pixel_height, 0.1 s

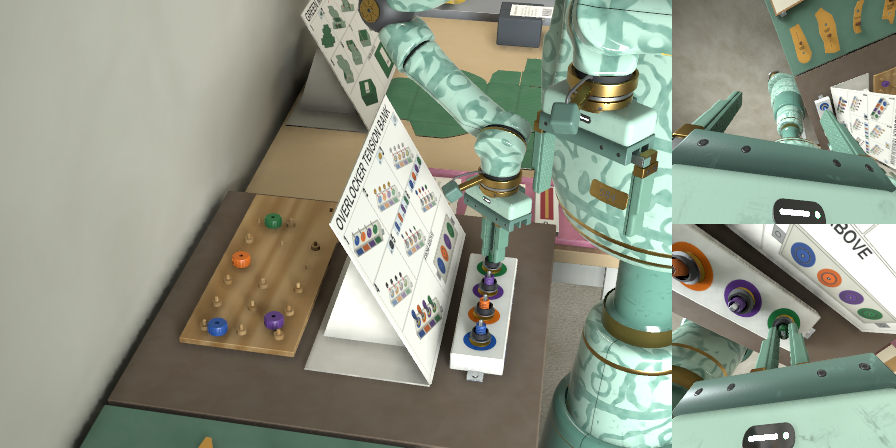R 254 1016 1541, 0 100 0, -57 0 82, 15. L 264 612 1025, 0 100 0, -66 0 75, 110. Base. Camera 1080, 0 53 85, 100 1 0

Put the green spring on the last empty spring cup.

R492250064500500500521 B500500500
